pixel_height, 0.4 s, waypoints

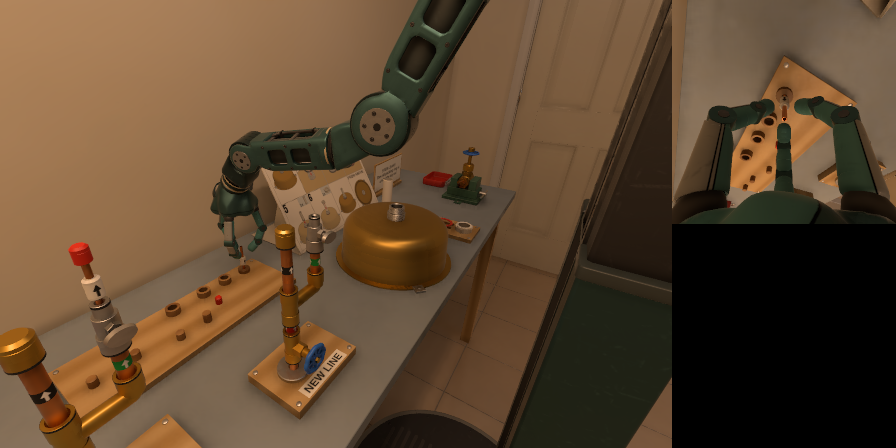R -217 393 668, 0 100 0, 82 0 -58, 29, tips 0 -22 153, 20 12 152, -20 11 152. Base. Camera 467, 0 44 90, 100 -1 0

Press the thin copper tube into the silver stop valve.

R241256047500500500487t500508500i495497500m506497500 B500500500
